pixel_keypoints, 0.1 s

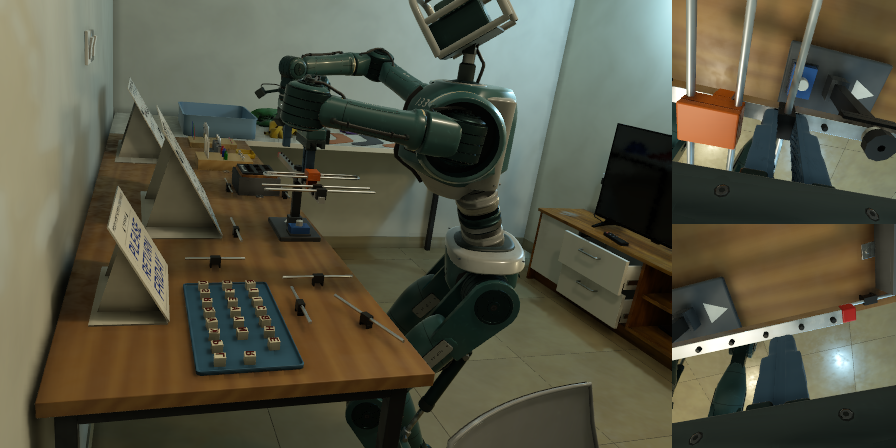R -142 -235 1708, -11 94 31, -27 -33 90, 0. L -72 -126 1479, -11 95 30, -28 -32 91, 13. Base. Camera 509, 11 -95 -30

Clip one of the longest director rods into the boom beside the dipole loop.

R453314500451379498449376502 L475353500468421505473428496 B500500500
